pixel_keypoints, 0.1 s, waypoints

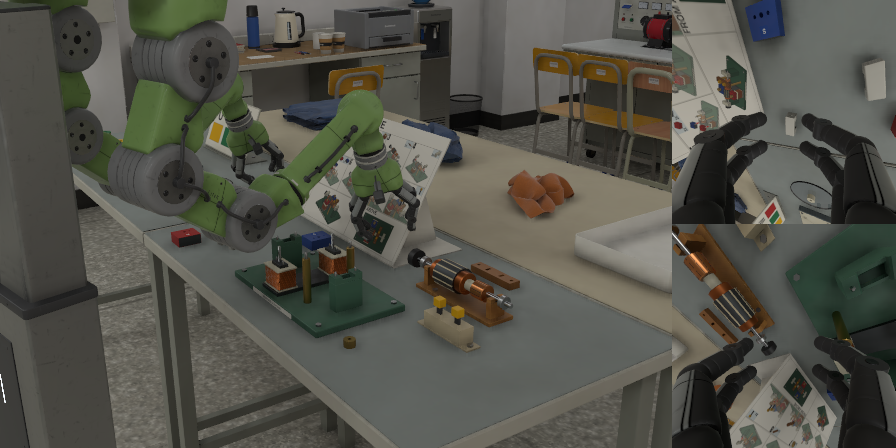R 101 1 1566, 24 77 59, -97 23 8, 67, tips 18 -41 146, 18 42 146, -18 42 146, -18 -42 146. L -171 -114 1913, 27 73 63, -87 47 -16, 38, tips 18 27 146, 18 -27 147, -18 -27 147, -18 27 147. Base. Camera 1488, -2 -94 -34

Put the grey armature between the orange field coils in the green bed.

R582428511608503510565522490t500500500i500500500m500500500r500500500 L410366500t500500500i500500499m500500499r500500499 B500500500
